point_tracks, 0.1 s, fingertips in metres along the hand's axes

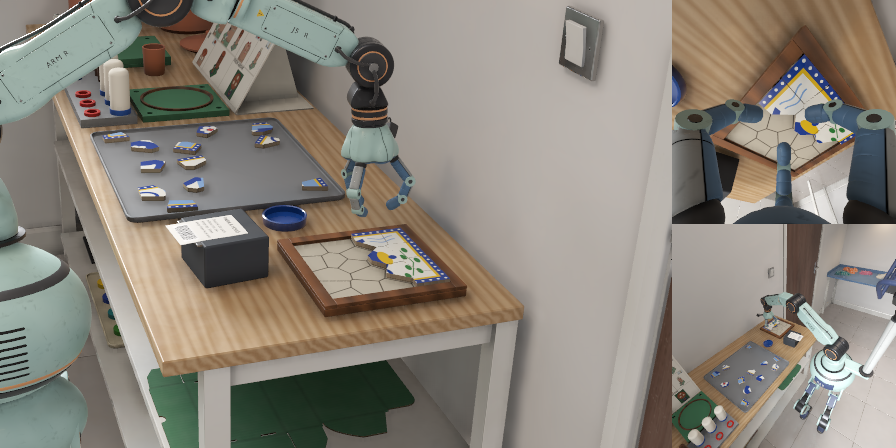R 59 -26 1798, 3 94 34, 57 27 -78, 51, tips 0 -34 135, 29 17 135, -29 17 135. Base. Camera 813, 4 -91 -42
0: (369.0, 139.5, 1.757)
1: (357.8, 202.6, 1.826)
2: (382.7, 213.4, 1.771)
3 thumb: (0.000, -0.034, 0.135)
4 index: (0.029, 0.017, 0.135)
5 middle: (-0.029, 0.017, 0.135)
base: (0.000, 0.000, 0.000)

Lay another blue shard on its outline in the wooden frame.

0: (369.2, 137.0, 1.756)
1: (357.8, 200.2, 1.825)
2: (382.8, 211.0, 1.769)
4 index: (0.030, 0.016, 0.135)
5 middle: (-0.030, 0.016, 0.135)
